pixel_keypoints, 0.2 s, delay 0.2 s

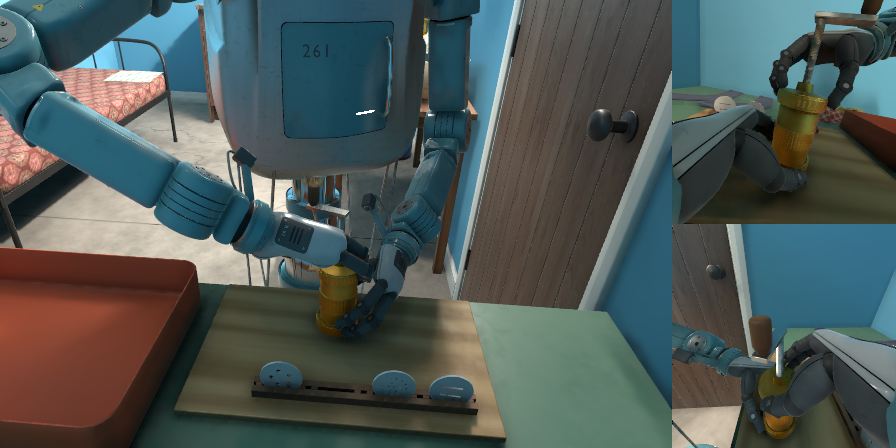R 4 52 636, 32 37 87, 90 18 -41, 52, tips 16 11 125, 22 75 125, 4 82 126. L 4 132 689, -80 60 -3, -26 -31 91, 54, tips 17 -14 124, 21 -82 125, 4 -85 125. Base. Camera 490, 3 -86 -51

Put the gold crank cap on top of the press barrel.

R457499521488544504519564496t499521497i498492499m500488497 L564558500497615491508644510t499467491i499522496m501514498
